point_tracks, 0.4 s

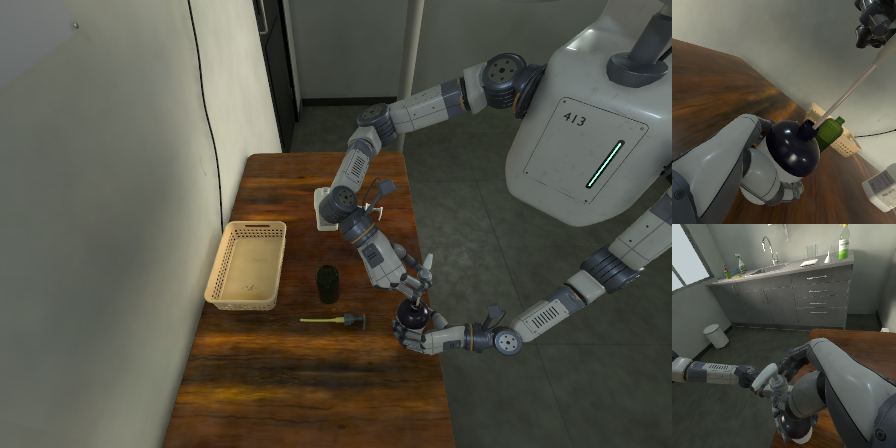R 171 107 668, 78 37 51, 6 76 -64, 21, tips 15 27 124, 25 64 125, 5 63 125, -10 43 56, -22 42 51. L 175 226 825, -62 -37 69, 76 -48 43, 57, tips 15 -9 124, 21 -81 125, 4 -81 125, -12 -83 121, -27 -83 109. Camera 1592, -3 -64 -76
0: (377.7, 257.4, 0.606)
1: (418.0, 267.5, 0.681)
2: (422.6, 285.3, 0.655)
3: (0.015, 0.027, 0.124)
4: (0.025, 0.064, 0.125)
5: (0.005, 0.063, 0.125)
6: (-0.010, 0.043, 0.056)
7: (-0.022, 0.042, 0.051)
10: (447.1, 344.5, 0.743)
11: (416.0, 305.1, 0.842)
12: (395.0, 323.9, 0.809)
13: (0.015, -0.009, 0.124)
14: (0.021, -0.081, 0.125)
15: (0.004, -0.081, 0.125)
16: (-0.012, -0.083, 0.121)
17: (-0.027, -0.083, 0.109)

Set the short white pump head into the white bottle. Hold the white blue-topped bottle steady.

0: (375.7, 275.8, 0.653)
1: (414.3, 286.3, 0.724)
2: (417.0, 297.4, 0.707)
3: (0.018, 0.055, 0.114)
4: (0.022, 0.051, 0.121)
5: (0.006, 0.051, 0.120)
6: (-0.010, 0.042, 0.056)
10: (447.1, 345.0, 0.744)
11: (414.3, 307.4, 0.841)
12: (397.3, 322.6, 0.814)
13: (0.013, -0.038, 0.120)
14: (0.021, -0.065, 0.123)
15: (0.004, -0.072, 0.123)
16: (-0.013, -0.078, 0.121)
17: (-0.026, -0.081, 0.109)
